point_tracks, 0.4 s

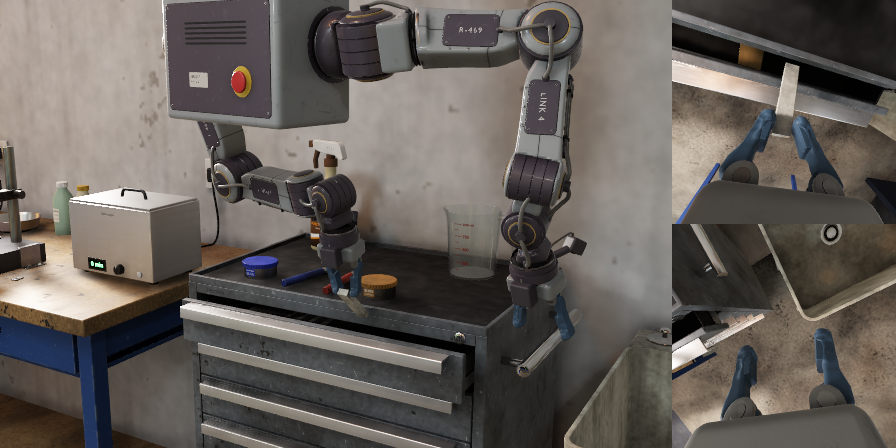R 312 151 1229, 24 86 45, 72 15 -68, 64. L 19 112 1458, 13 90 41, 86 11 -50, 18. Base. Camera 603, 0 -98 -22
0: (531.2, 255.9, 1.175)
1: (517.5, 316.8, 1.257)
2: (567.4, 329.7, 1.200)
10: (337.0, 225.4, 1.409)
11: (354.9, 287.4, 1.449)
12: (336.3, 284.3, 1.468)
base: (0.000, 0.000, 0.000)

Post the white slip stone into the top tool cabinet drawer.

0: (531.3, 255.9, 1.175)
1: (517.5, 316.8, 1.257)
2: (567.4, 329.7, 1.200)
10: (335.7, 234.2, 1.418)
11: (349.1, 294.7, 1.463)
12: (339.4, 293.1, 1.473)
